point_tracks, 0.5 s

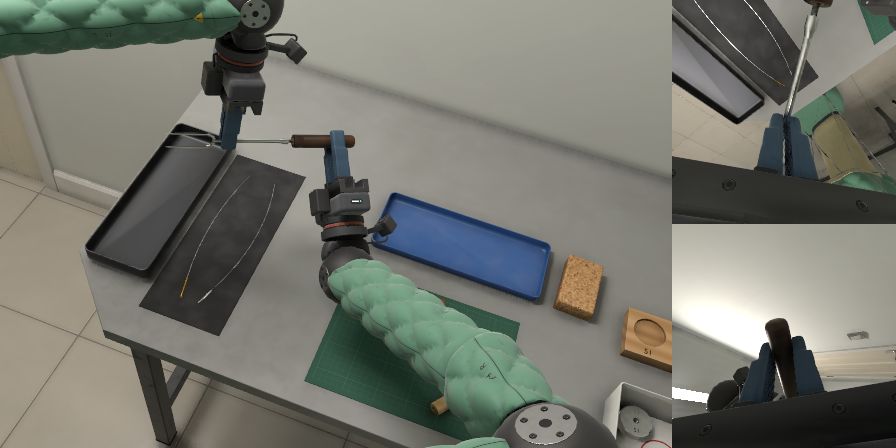R -3 -127 1089, -11 -98 16, -38 19 91, 18. L -155 -123 1020, -22 76 61, 32 64 -69, 5. Camera 1018, 9 -62 -78
0: (341.5, 217.1, 1.070)
1: (337.7, 136.5, 1.072)
2: (328.4, 143.9, 1.107)
10: (238.6, 61.9, 0.948)
11: (228.9, 142.1, 1.012)
12: (225.1, 132.5, 1.029)

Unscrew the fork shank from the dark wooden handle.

0: (341.5, 217.3, 1.071)
1: (334.7, 138.5, 1.080)
2: (329.8, 142.3, 1.098)
10: (218.6, 60.5, 1.050)
11: (228.9, 134.8, 1.016)
12: (225.6, 139.7, 1.034)
